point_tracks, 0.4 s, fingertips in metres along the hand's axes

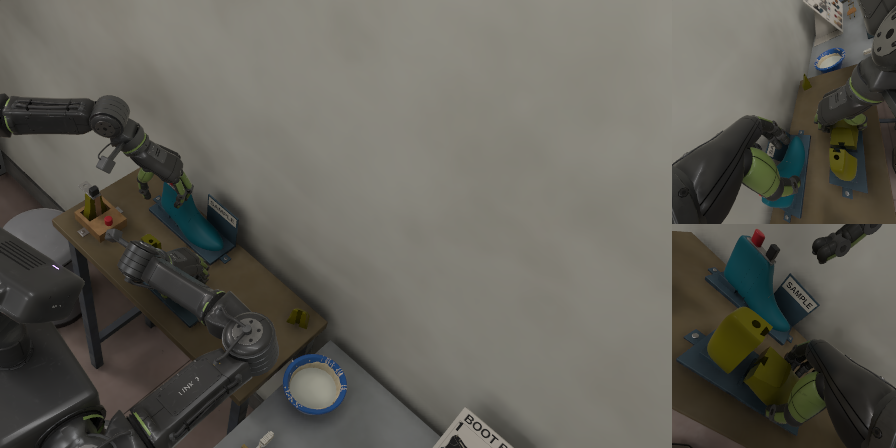R -346 130 1598, -12 64 76, 63 -55 56, 61, tips 15 8 124, 21 84 125, 4 84 125, -13 80 121, -28 80 109. L -370 -57 1552, -17 62 77, -98 -18 -8, 50, tips 15 -14 124, 24 -79 125, 6 -80 125, -10 -40 66, -22 -39 60. Camera 1419, 17 -61 -77
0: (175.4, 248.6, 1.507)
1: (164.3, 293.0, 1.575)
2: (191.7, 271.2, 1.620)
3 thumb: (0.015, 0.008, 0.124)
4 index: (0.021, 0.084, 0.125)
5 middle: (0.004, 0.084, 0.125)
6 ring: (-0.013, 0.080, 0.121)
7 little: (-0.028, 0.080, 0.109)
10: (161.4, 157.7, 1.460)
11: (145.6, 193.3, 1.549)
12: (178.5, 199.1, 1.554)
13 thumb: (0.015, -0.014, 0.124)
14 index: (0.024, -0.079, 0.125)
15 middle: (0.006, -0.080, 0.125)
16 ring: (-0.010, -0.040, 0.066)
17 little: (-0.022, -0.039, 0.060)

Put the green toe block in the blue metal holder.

0: (176.2, 248.7, 1.508)
1: (167.0, 290.7, 1.581)
2: (189.3, 273.2, 1.618)
3 thumb: (0.016, 0.047, 0.116)
4 index: (0.021, 0.063, 0.122)
5 middle: (0.005, 0.072, 0.123)
6 ring: (-0.012, 0.075, 0.121)
7 little: (-0.028, 0.079, 0.109)
10: (161.2, 157.7, 1.459)
11: (145.4, 193.2, 1.549)
12: (178.3, 199.1, 1.554)
17 little: (-0.021, -0.039, 0.060)
